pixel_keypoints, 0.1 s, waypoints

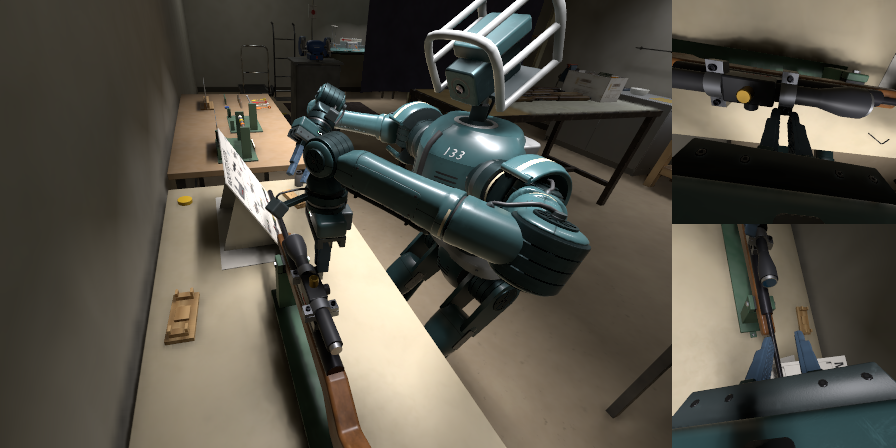R -89 -117 771, -36 92 -18, -73 -39 -56, 30. L -27 70 606, -8 84 54, -25 -54 80, 12. Base. Camera 629, 7 -83 -55

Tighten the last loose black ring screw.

R480359500470432500453417499 L487470504479547499490560510 B499499500
